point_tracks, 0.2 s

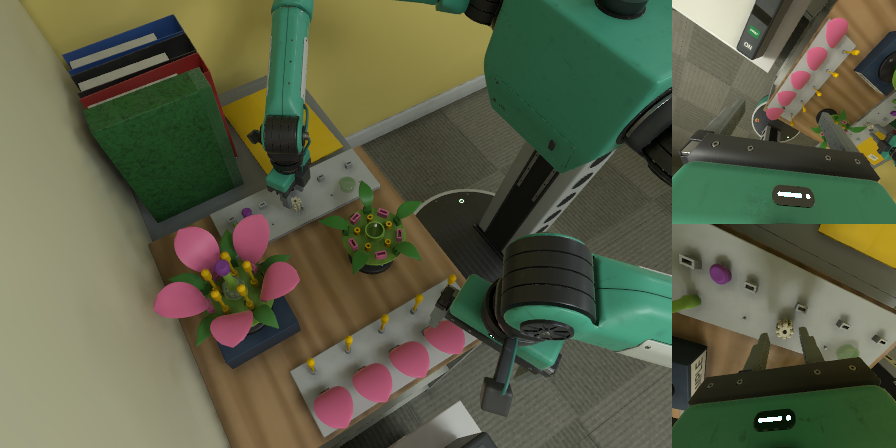R -101 -69 1014, 1 50 87, 46 -77 44, 44. L 183 155 552, 1 49 87, -82 -50 29, 110. Base. Camera 1716, -1 -50 -87
0: (286.8, 162.4, 0.910)
1: (285.3, 204.1, 1.000)
2: (298.9, 184.0, 1.028)
10: (510.0, 315.4, 0.448)
11: (432.9, 315.4, 0.571)
12: (525.3, 374.1, 0.533)
base: (0.000, 0.000, 0.000)

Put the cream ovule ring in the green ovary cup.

0: (287.6, 164.4, 0.916)
1: (285.9, 205.7, 1.006)
2: (299.4, 185.8, 1.034)
10: (509.8, 315.2, 0.448)
11: (432.8, 315.2, 0.571)
12: (525.3, 373.9, 0.533)
